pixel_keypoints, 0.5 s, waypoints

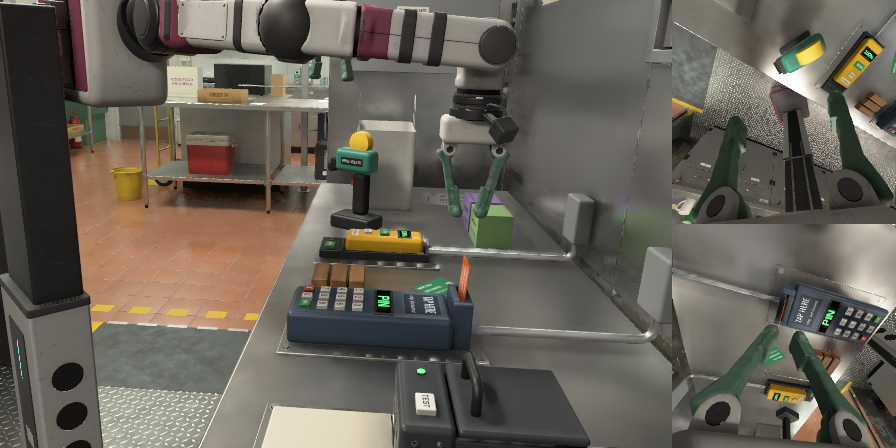R 181 -24 796, -2 96 28, -100 -4 6, 16. L -12 -339 1320, -3 96 28, 65 23 -72, 100. Camera 397, 3 -96 -28

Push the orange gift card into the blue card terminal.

R641297487646433488620431488 L495193500
